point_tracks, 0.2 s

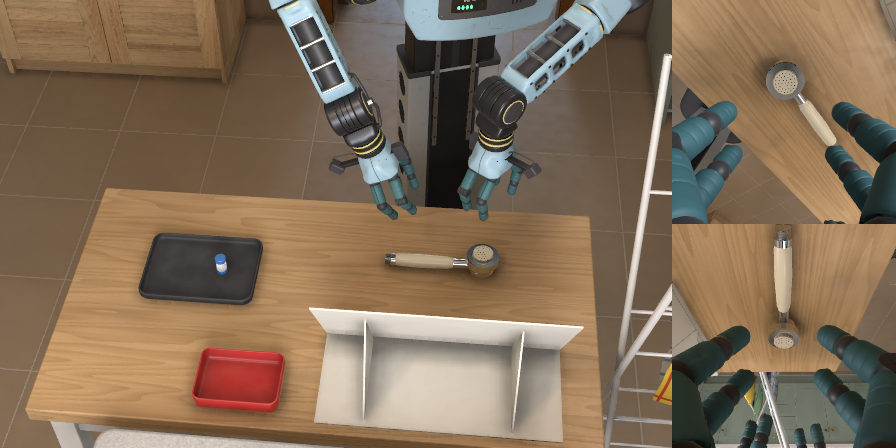R 122 -47 1920, 45 64 62, 11 -73 67, 46, tips 19 -31 131, 19 31 131, -19 31 131, -19 -31 131. L 275 -50 1892, 4 68 73, -68 56 -48, 65, tips 19 41 131, 19 -41 131, -19 -40 131, -19 40 131. Base. Camera 1562, -3 -68 -73
0: (373.7, 151.4, 1.846)
1: (400.8, 209.9, 1.898)
2: (403.4, 184.0, 1.943)
3: (0.019, -0.031, 0.131)
4: (0.019, 0.031, 0.131)
5: (-0.019, 0.031, 0.131)
6: (-0.019, -0.031, 0.131)
10: (493.8, 145.9, 1.804)
11: (474.2, 208.3, 1.871)
12: (503.2, 182.3, 1.912)
13: (0.019, 0.041, 0.131)
14: (0.019, -0.041, 0.131)
15: (-0.019, -0.040, 0.131)
16: (-0.019, 0.040, 0.131)
base: (0.000, 0.000, 0.000)

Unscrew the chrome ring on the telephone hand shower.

0: (373.6, 162.7, 1.865)
1: (400.5, 220.4, 1.917)
2: (403.0, 194.4, 1.962)
4: (0.019, 0.031, 0.132)
5: (-0.019, 0.031, 0.132)
6: (-0.019, -0.031, 0.132)
10: (492.5, 157.2, 1.823)
11: (473.1, 218.6, 1.891)
12: (502.0, 192.5, 1.932)
15: (-0.019, -0.041, 0.131)
16: (-0.019, 0.041, 0.131)
